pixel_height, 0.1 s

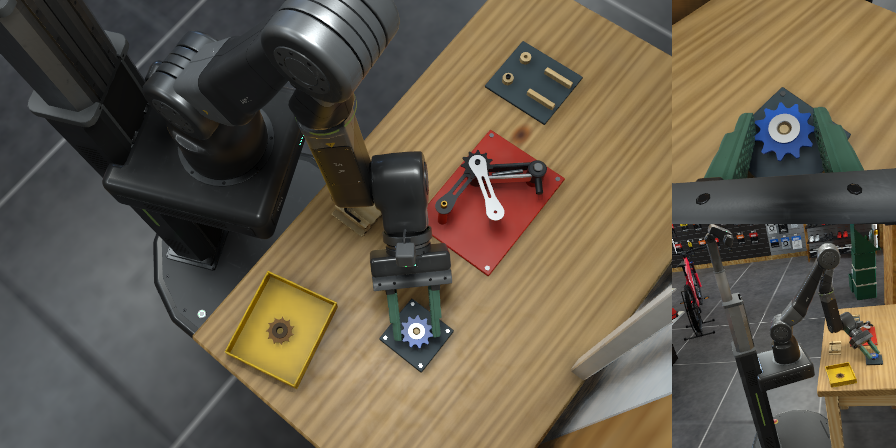R 18 1072 227, 6 58 -81, -100 0 -8, 45. Camera 1109, -9 94 34, 100 9 0

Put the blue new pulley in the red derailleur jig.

R415327046500500500494
